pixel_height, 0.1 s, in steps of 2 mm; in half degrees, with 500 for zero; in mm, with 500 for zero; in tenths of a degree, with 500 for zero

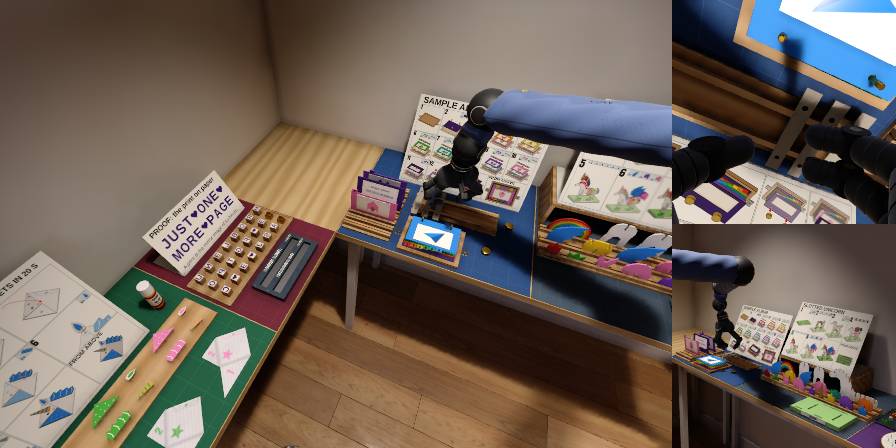R 349 724 733, 9 96 25, -99 8 7, 39, tips 0 -35 161, 15 26 160, -15 26 160. Base. Camera 1588, 0 75 66, 100 0 0

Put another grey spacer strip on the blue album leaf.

R443197423483525509491t500507498i500497499m500498500 B500500500
